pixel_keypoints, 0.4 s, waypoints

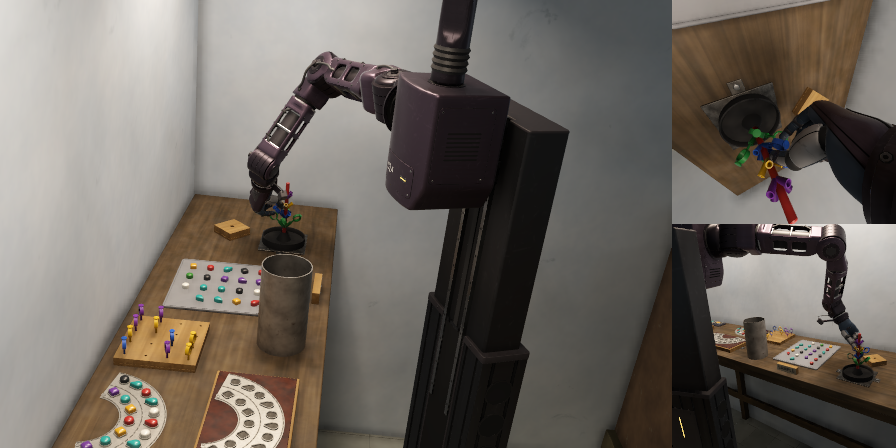R -156 -39 1981, 50 24 83, -78 54 31, 8, tips 13 26 105, 12 57 105, 6 36 61, -8 34 54, -18 33 49. Base. Camera 1740, 10 -91 -41

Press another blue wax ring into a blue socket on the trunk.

R411455496441471496435476495t500500500i500496500m499500501r500500501l500500501 B500500500
